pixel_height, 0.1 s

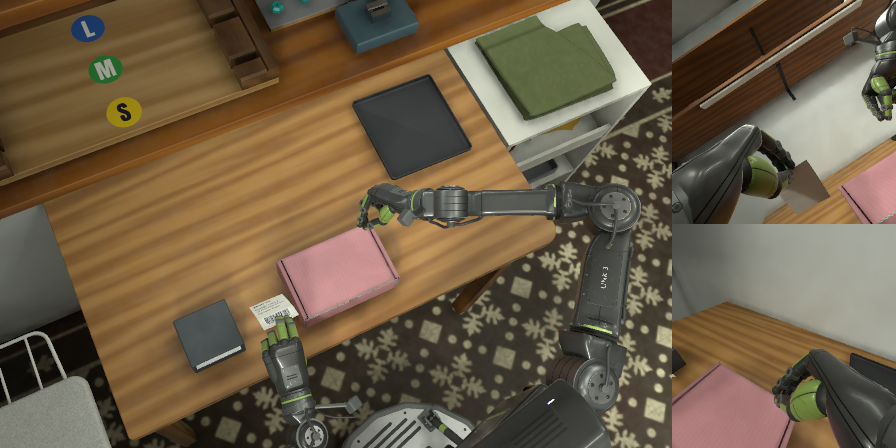R 150 1367 553, -40 87 -29, -58 0 81, 0, tips 15 42 124, 24 50 126, 6 50 124, -10 41 61, -22 40 55. L -18 1341 322, -23 49 84, 17 87 -47, 0, tips 15 -41 123, 23 -52 125, 7 -52 125, -10 -43 56, -22 -42 51. Base. Camera 1526, 6 93 37, 100 -6 0

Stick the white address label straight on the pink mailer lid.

R362222159500500500500t500502499i499498499m500499500r500500500l500500500 L305302183506500500500t501489496i499505498m499506497r500501500l500500500 B500500500
